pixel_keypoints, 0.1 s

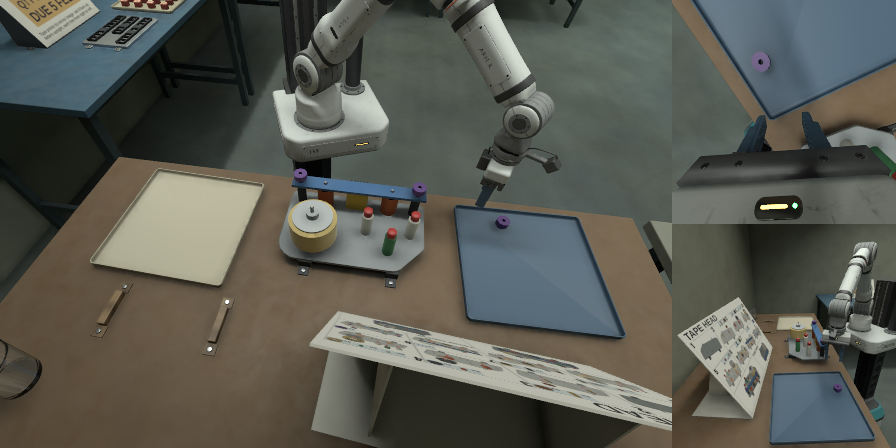R 361 -72 814, -2 60 80, -50 69 -53, 50. Base. Camera 721, 2 -61 -79

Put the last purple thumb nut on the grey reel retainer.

R673403508651443510653474505 B500500500
